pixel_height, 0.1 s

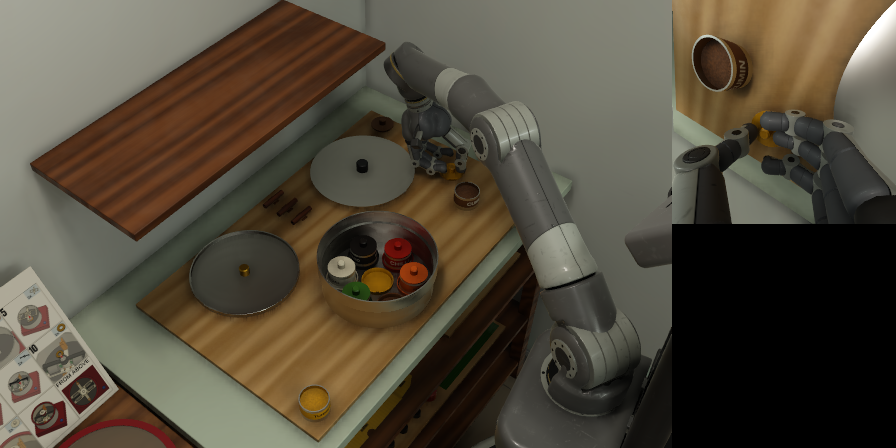R 194 1289 1403, 30 95 -11, -89 31 32, 20, tips 0 -48 176, 30 -17 152, 0 -4 167, -30 -16 152. Base. Camera 1321, -3 73 69, 100 4 0

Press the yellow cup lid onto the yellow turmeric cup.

R440165032500500500499t500500500i500500500m500500500r500500500 B500500500
